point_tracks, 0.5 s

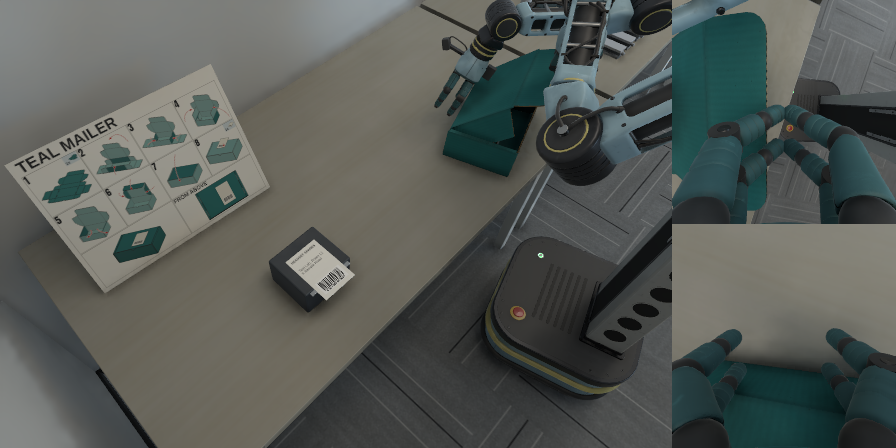R 286 -317 1195, -35 58 74, 39 -62 68, 75, tips 19 -45 131, 19 46 131, -19 45 131, -19 -46 131. L 496 -320 993, 29 34 90, 88 28 -39, 0, tips 19 7 131, 19 -6 131, -19 -6 131, -19 6 131. Base. Camera 1619, -1 -58 -81
0: (475.7, 57.4, 1.107)
1: (444.0, 105.7, 1.163)
2: (452.7, 89.1, 1.228)
3: (0.019, -0.045, 0.131)
4: (0.019, 0.046, 0.131)
5: (-0.019, 0.045, 0.131)
6: (-0.019, -0.046, 0.131)
10: (582.4, 29.6, 0.885)
11: (577.1, 70.7, 0.989)
12: (566.9, 69.2, 0.997)
13: (0.019, 0.007, 0.131)
14: (0.019, -0.006, 0.131)
15: (-0.019, -0.006, 0.131)
16: (-0.019, 0.006, 0.131)
base: (0.000, 0.000, 0.000)

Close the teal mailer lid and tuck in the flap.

0: (477.4, 58.1, 1.105)
1: (445.6, 106.5, 1.161)
2: (454.2, 89.8, 1.225)
4: (0.019, 0.045, 0.131)
6: (-0.019, -0.045, 0.132)
10: (585.5, 42.4, 0.898)
11: (579.0, 81.6, 1.003)
12: (568.9, 79.9, 1.010)
13: (0.019, 0.005, 0.130)
14: (0.019, -0.002, 0.129)
15: (-0.019, -0.002, 0.129)
16: (-0.019, 0.002, 0.129)
